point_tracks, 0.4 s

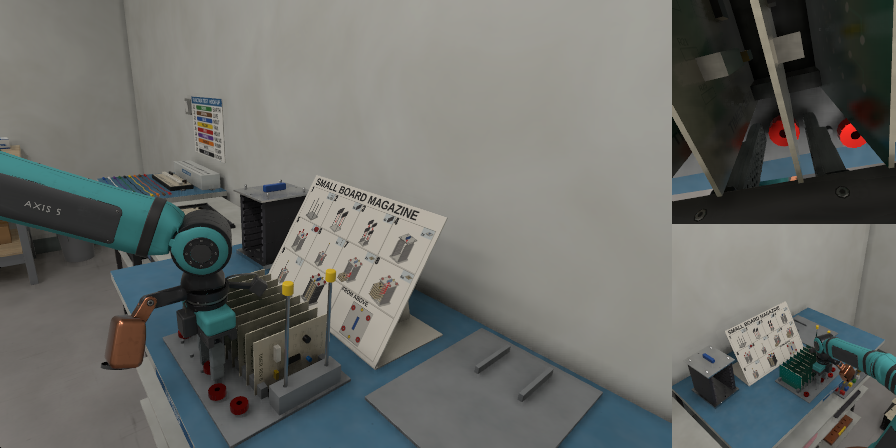R -212 238 647, -5 95 32, 63 28 -72, 37. Base. Camera 463, 4 -95 -32
0: (206.3, 300.8, 0.608)
1: (204.4, 354.0, 0.667)
2: (217.6, 372.1, 0.626)
base: (0.000, 0.000, 0.000)

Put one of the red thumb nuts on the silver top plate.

0: (206.1, 301.0, 0.608)
1: (206.6, 357.5, 0.659)
2: (214.7, 368.5, 0.634)
